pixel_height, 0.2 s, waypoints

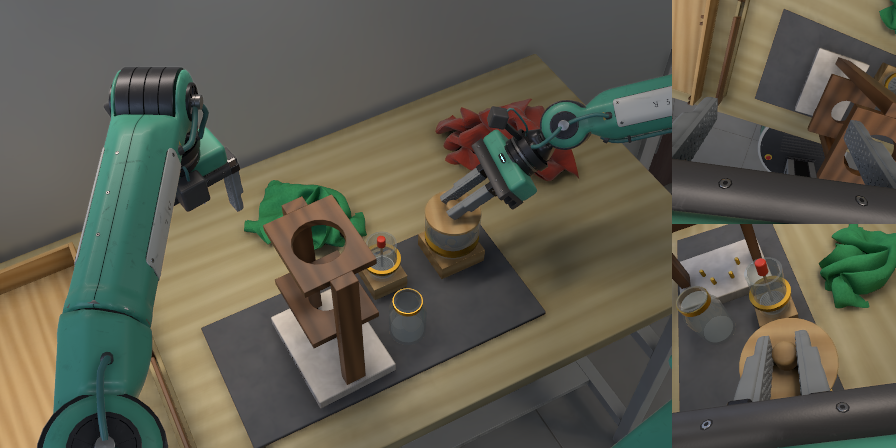R 116 1043 830, -79 57 -22, -27 0 96, 20. L -227 822 640, 0 100 0, 81 0 58, 110. Camera 1179, -5 79 61, 100 6 0

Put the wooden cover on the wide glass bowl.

R452204135500500500514 L192223356
